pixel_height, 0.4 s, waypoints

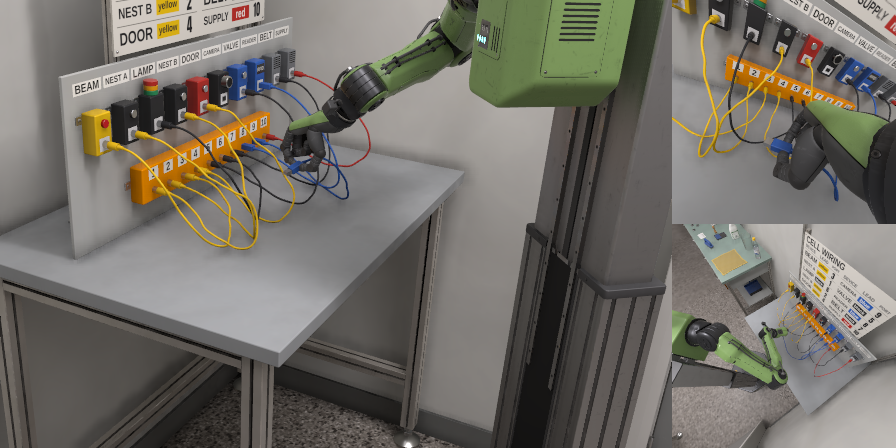R -43 539 1491, -15 99 -7, -72 -6 69, 4, tips 18 33 107, 18 59 108, 7 45 62, -10 43 55. Base. Camera 676, 2 40 92, 100 -6 0

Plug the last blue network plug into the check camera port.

R295167141501500500496t501508496i501492495m500500500r500499500 B500500500
